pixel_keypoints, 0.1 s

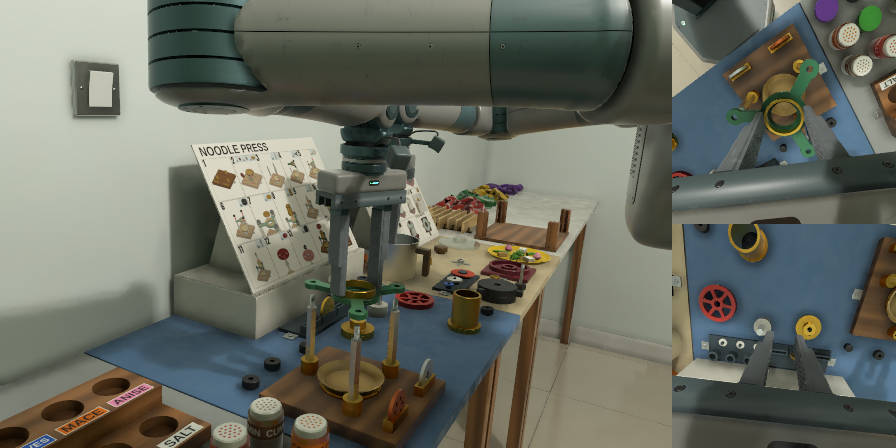R 99 30 1096, -5 97 22, -49 17 -85, 30. L 30 86 816, -5 97 22, -81 9 -58, 57. Base. Camera 449, 5 -97 -22

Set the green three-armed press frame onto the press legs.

R553431500 L525474502504598509534589496 B500500500
